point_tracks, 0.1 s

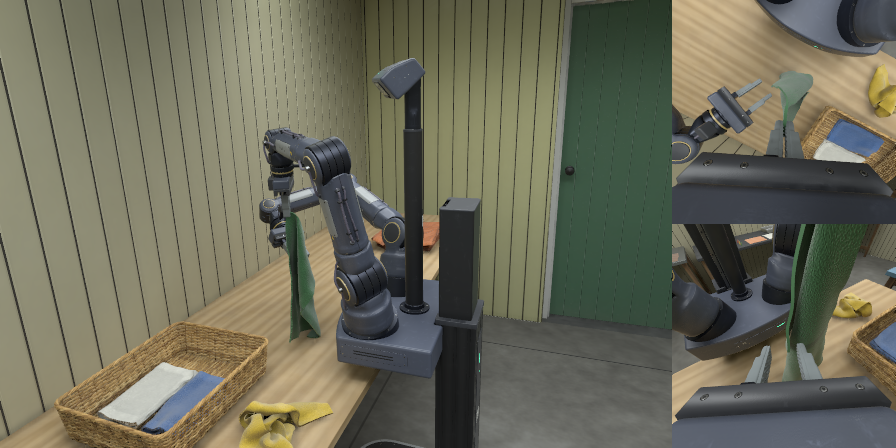R -118 104 1603, 54 67 -51, -80 21 -57, 36. L -150 -35 1473, 6 91 41, -4 41 -91, 3. Base. Camera 1612, -5 -96 -28
0: (281.9, 229.8, 1.663)
1: (306.4, 252.4, 1.618)
2: (292.2, 256.5, 1.587)
10: (281.9, 173.9, 1.424)
11: (285.4, 212.8, 1.463)
12: (286.4, 209.9, 1.483)
base: (0.000, 0.000, 0.000)

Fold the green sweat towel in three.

0: (282.2, 230.0, 1.663)
1: (306.7, 252.6, 1.619)
2: (292.5, 256.8, 1.587)
10: (281.9, 173.8, 1.424)
11: (285.5, 212.6, 1.463)
12: (286.4, 210.0, 1.482)
